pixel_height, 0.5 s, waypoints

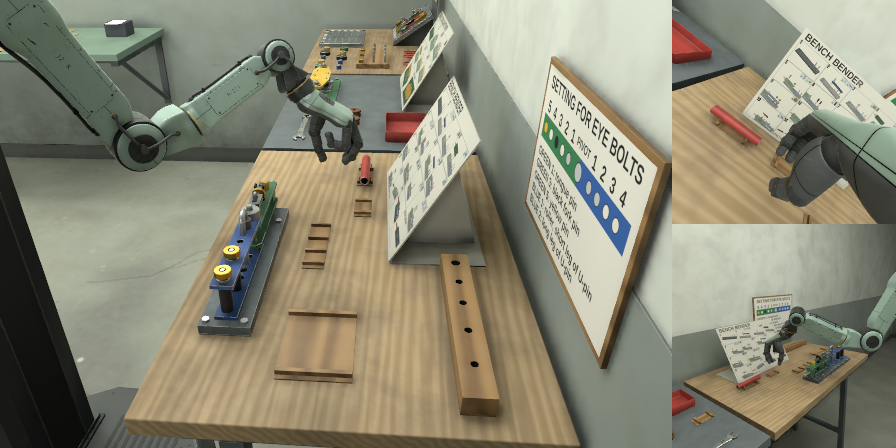R -10 514 1204, 0 100 -1, 100 0 -7, 35, tips 19 29 149, 31 83 150, 8 84 150, -14 48 79. Base. Camera 626, -1 50 86, 100 1 0

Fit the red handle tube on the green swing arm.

R364155067501501500499t500500500i500500500m500500500r500500499 B500500500
